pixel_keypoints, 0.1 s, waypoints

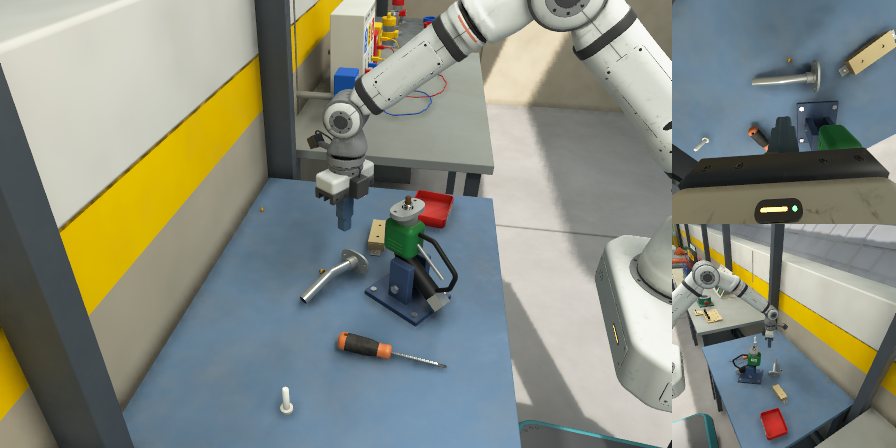R 17 -2 1020, -1 83 55, 70 -39 60, 0. Base. Camera 744, 0 -84 -55

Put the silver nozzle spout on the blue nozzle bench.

R509415499503501498512493502 B500500500
